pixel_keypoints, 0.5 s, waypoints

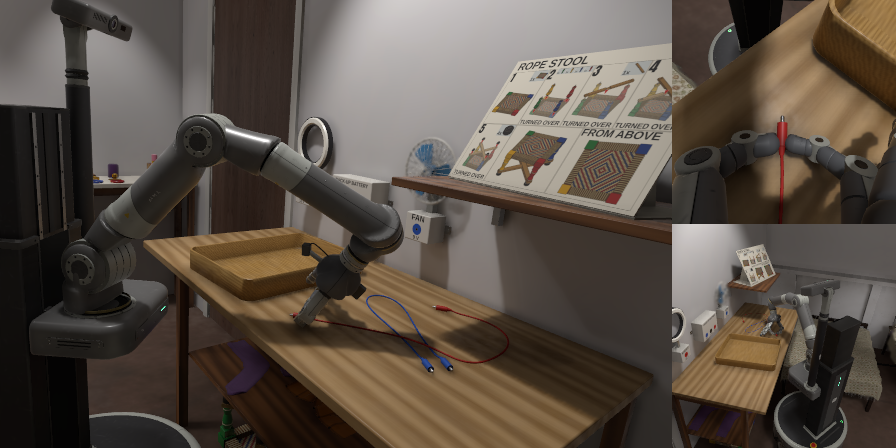R -75 206 1026, -60 70 38, 22 -31 92, 5, tips 0 -17 158, 30 124 157, 0 11 161, -30 125 157. Base. Camera 439, 8 -97 -22

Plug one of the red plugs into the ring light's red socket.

R493552478459608483462602477t500505497i500492506m500492496r500491508 B500500500
